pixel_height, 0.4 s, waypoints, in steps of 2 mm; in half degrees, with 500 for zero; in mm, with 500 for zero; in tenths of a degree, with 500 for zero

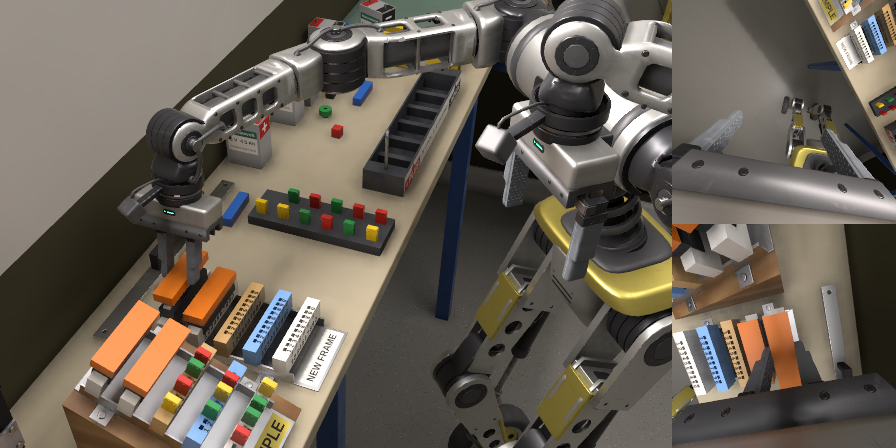R -226 775 827, -7 98 -19, -93 0 36, 30. L 206 514 608, 0 100 0, -32 0 95, 110. Base. Camera 1735, 0 64 77, 100 0 0

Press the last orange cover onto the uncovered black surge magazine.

R179272478499500500470 L542228611
